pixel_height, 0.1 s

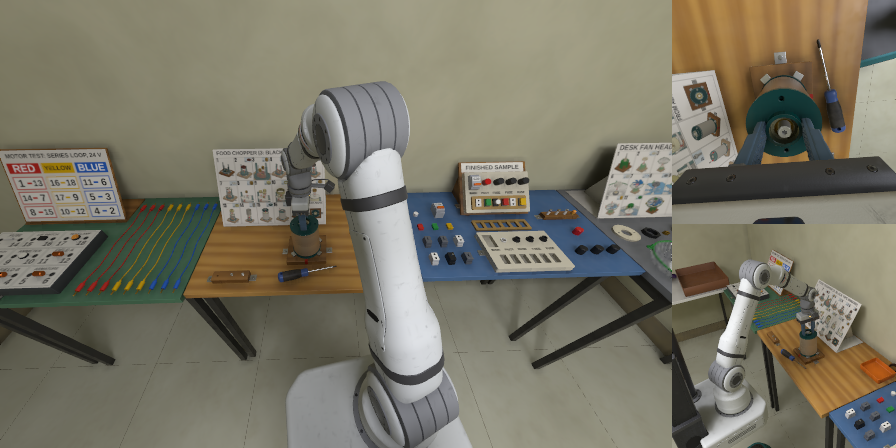R -105 554 565, -1 100 0, 3 0 -100, 43. Base. Camera 710, 0 71 71, 100 0 0

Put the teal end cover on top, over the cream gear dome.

R303220157500500500510 B500500500
